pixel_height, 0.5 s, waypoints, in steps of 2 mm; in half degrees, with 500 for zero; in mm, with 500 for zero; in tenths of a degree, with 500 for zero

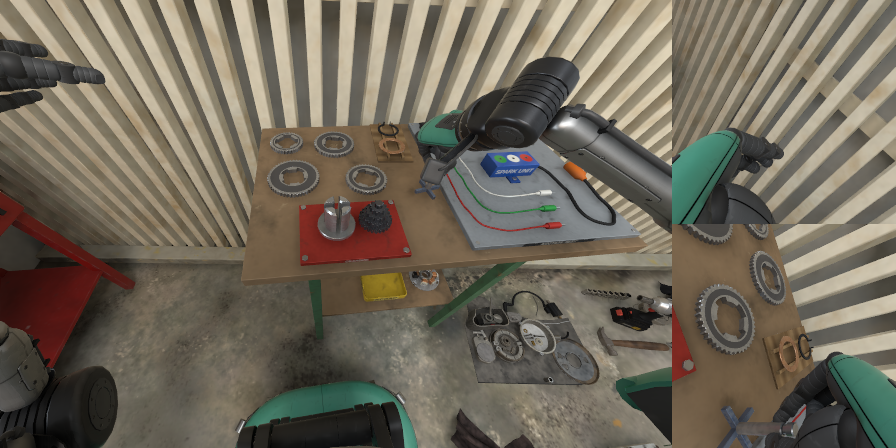R 202 294 363, 37 90 22, -51 0 86, 1, tips 15 35 124, 16 57 126, 6 44 65, -10 41 58, -22 41 52. L -318 120 315, 46 34 82, 87 -2 -49, 96, tips 15 12 123, 21 -106 124, 4 -106 125, -13 -107 122, -28 -104 102. Base. Camera 1198, 3 80 60, 100 -3 0

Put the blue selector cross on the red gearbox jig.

R437145480500500500499t501508497i501492497m500500500r500500500l501499501 L061065539500501501500 B500500500
